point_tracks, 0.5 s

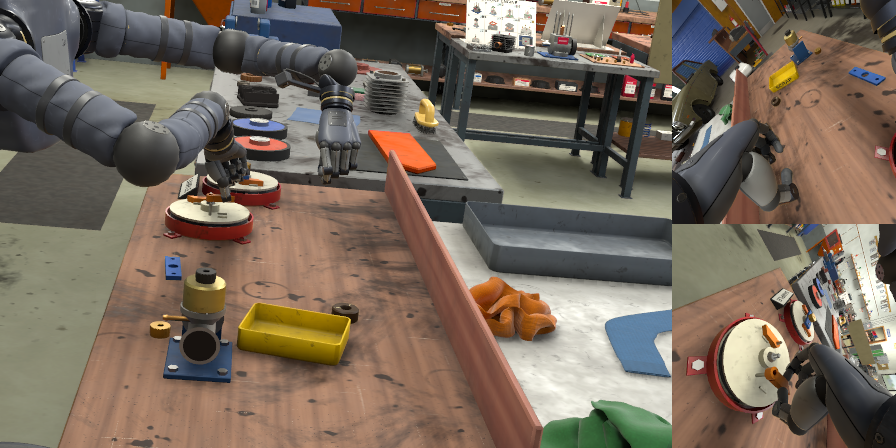R -201 -42 1987, 24 92 32, -12 -30 95, 3, tips 18 34 106, 18 59 108, 6 45 63, -10 42 56, -22 42 51. L -22 -74 1936, -11 95 29, -10 -31 95, 15, tips 18 -26 106, 17 -68 108, 6 -44 74, -10 -40 66, -21 -39 60. Camera 635, 11 -95 -29
0: (210.3, 140.1, 1.949)
1: (227.9, 202.1, 1.976)
2: (227.7, 198.7, 1.998)
3: (0.018, 0.034, 0.106)
4: (0.018, 0.059, 0.108)
5: (0.006, 0.045, 0.063)
6: (-0.010, 0.042, 0.056)
7: (-0.022, 0.042, 0.051)
10: (330.2, 118.2, 1.900)
11: (322.2, 179.9, 1.952)
12: (324.0, 185.0, 1.919)
13: (0.018, -0.026, 0.106)
14: (0.017, -0.068, 0.108)
15: (0.006, -0.044, 0.074)
16: (-0.010, -0.040, 0.066)
17: (-0.021, -0.039, 0.060)

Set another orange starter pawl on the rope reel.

0: (210.5, 152.6, 1.957)
1: (226.9, 214.3, 1.985)
2: (226.9, 211.1, 2.004)
3: (0.018, 0.039, 0.103)
4: (0.020, 0.051, 0.104)
5: (0.006, 0.045, 0.062)
7: (-0.021, 0.042, 0.051)
10: (330.1, 118.2, 1.900)
11: (322.2, 179.9, 1.952)
12: (323.9, 185.0, 1.919)
14: (0.017, -0.068, 0.107)
